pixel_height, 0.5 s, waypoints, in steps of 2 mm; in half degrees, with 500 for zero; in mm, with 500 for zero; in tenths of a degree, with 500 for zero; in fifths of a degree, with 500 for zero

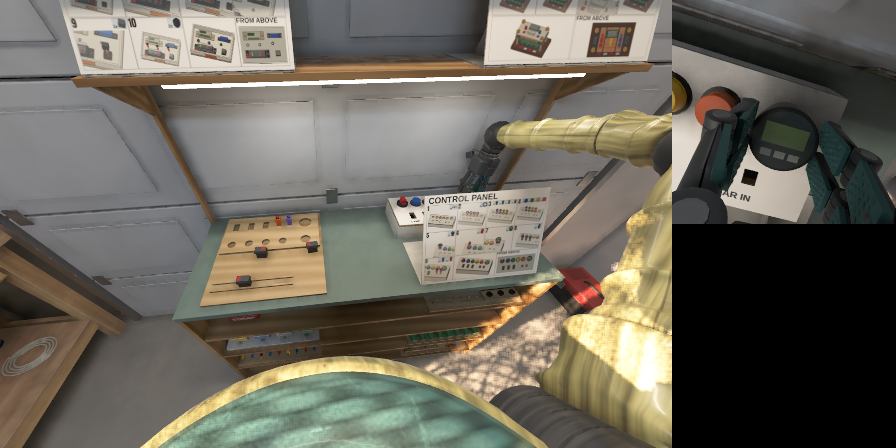R 562 548 774, -1 100 0, 99 1 11, 55. Base. Head -10 44. Camera 1520, 0 69 72, 100 0 0

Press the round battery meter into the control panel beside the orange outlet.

R469191481500499499491 B500500500
